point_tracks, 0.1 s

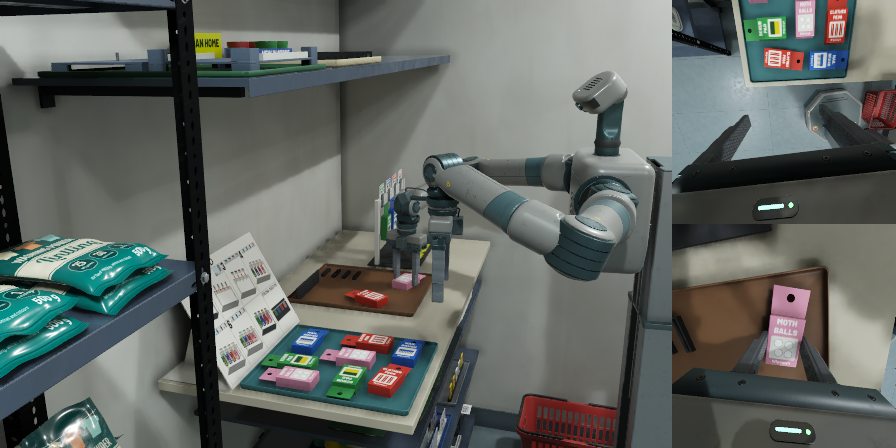R 234 188 2206, 1 96 26, 81 15 -57, 57. L 232 136 1467, 2 96 26, 24 -26 94, 128. Base. Camera 788, -2 -96 -26
0: (405.5, 245.0, 2.175)
1: (394.9, 277.1, 2.228)
2: (415.0, 281.5, 2.185)
10: (440.9, 232.4, 1.436)
11: (442.3, 273.2, 1.536)
12: (436.5, 296.3, 1.398)
base: (0.000, 0.000, 0.000)

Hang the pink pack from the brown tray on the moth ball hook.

0: (405.8, 239.5, 2.171)
1: (395.6, 271.8, 2.223)
2: (415.1, 276.0, 2.181)
10: (440.9, 232.4, 1.436)
11: (442.4, 273.2, 1.536)
12: (436.5, 296.3, 1.398)
